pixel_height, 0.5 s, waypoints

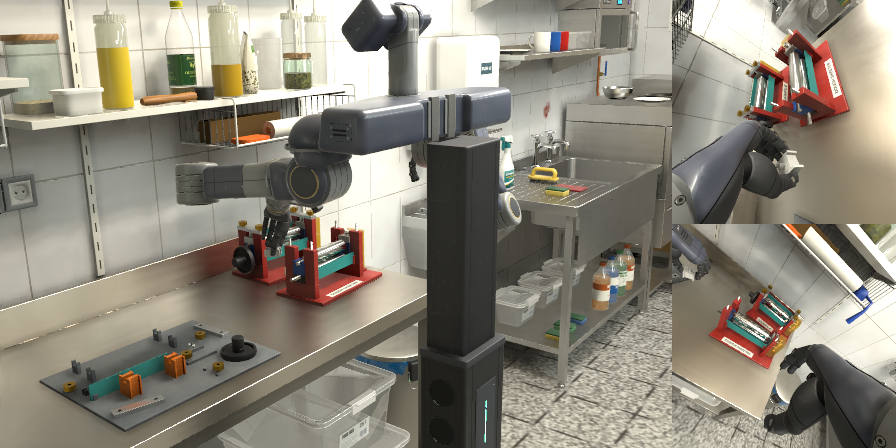R 249 407 1989, 0 100 0, -76 0 65, 70, tips 15 4 124, 24 89 126, 6 89 125, -10 41 65, -22 39 59. L -184 561 1849, -32 95 -1, -14 -5 -99, 24, tips 17 -28 125, 21 -67 127, 3 -67 129, -12 -74 122, -28 -76 109. Base. Camera 768, -1 26 97, 100 3 0

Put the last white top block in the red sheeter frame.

R427177361500500500501t500500500r500500499l500500500 L300234206500561499485t501477493i500513497m501508498r500500500l501500500 B500500500
